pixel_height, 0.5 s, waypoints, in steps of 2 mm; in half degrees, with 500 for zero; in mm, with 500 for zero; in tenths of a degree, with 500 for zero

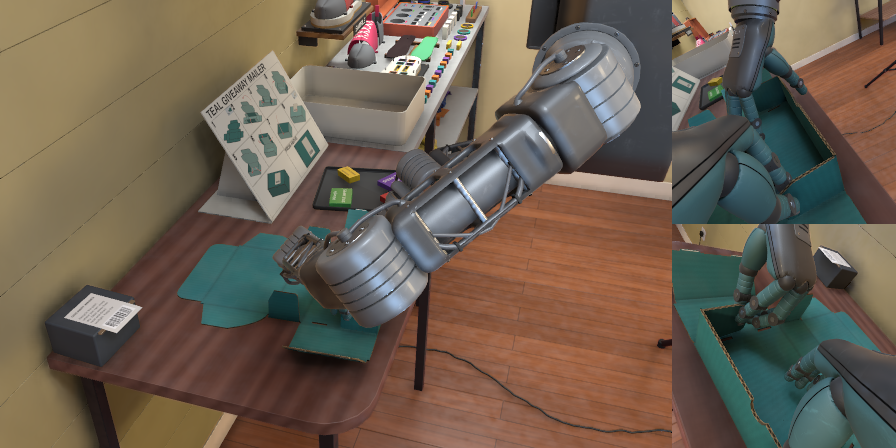R 72 854 1159, 10 99 2, -97 10 -23, 96, tips 15 -12 123, 21 106 124, 4 106 125, -12 107 122. L 8 851 1040, 17 99 -4, -25 1 -97, 0, tips 16 -38 124, 21 -50 126, 4 -51 125, -12 -46 121. Base. Camera 1741, -1 54 84, 100 2 0

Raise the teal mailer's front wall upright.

R377288423500500500495t500506502i500493501m500492501r500495500 L346311443500500500500t500480492i499513495m501504498r500501500 B500500500
